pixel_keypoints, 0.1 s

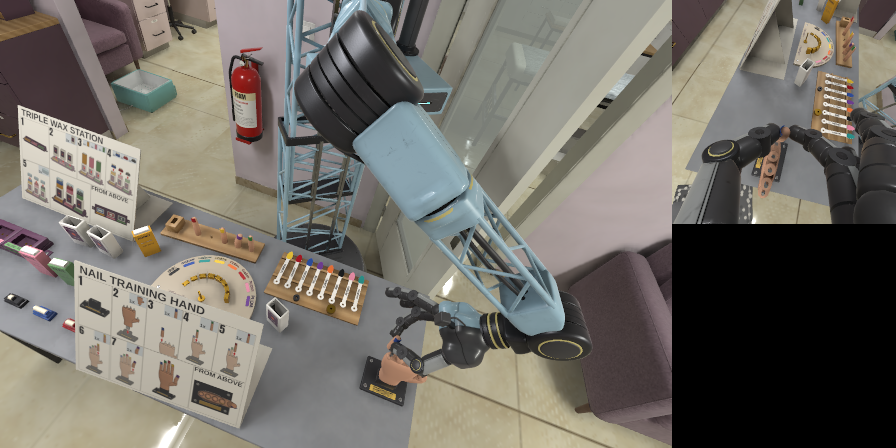R 134 243 649, -75 31 59, 13 -80 59, 8, tips 0 -16 175, 30 95 176, 0 15 178, -30 95 176. Base. Camera 884, 15 -64 -76

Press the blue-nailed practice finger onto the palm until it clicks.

R622670507566686509567671502t500519491i500500500m500469484r500500500 B500500500
